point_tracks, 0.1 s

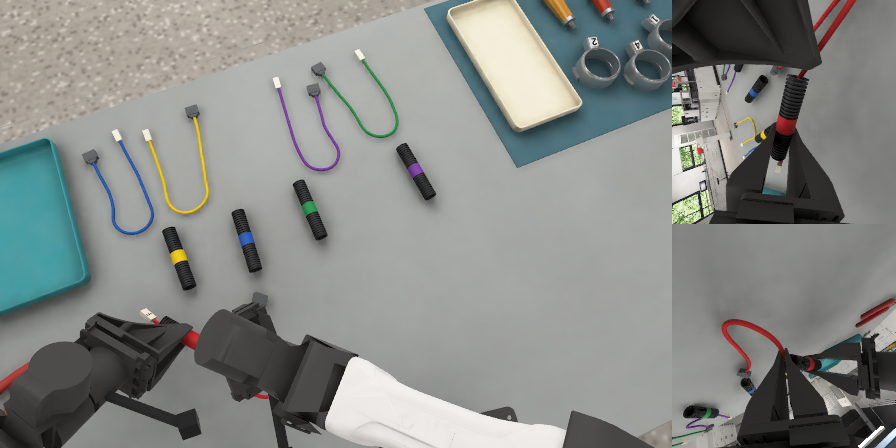R -136 195 681, -56 0 83, -77 37 -52, 4. L -209 154 691, 35 -45 82, -31 78 55, 20. Camera 760, 1 -33 -94
0: (275.7, 392.1, 0.582)
1: (242.2, 362.9, 0.688)
2: (226.7, 372.1, 0.675)
10: (121.2, 399.7, 0.592)
11: (180.2, 344.8, 0.702)
12: (184.4, 325.4, 0.680)

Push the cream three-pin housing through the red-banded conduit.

0: (274.9, 393.1, 0.596)
1: (238.7, 367.6, 0.699)
2: (226.1, 375.3, 0.688)
10: (121.8, 403.0, 0.602)
11: (178.5, 348.4, 0.712)
12: (182.5, 331.2, 0.693)
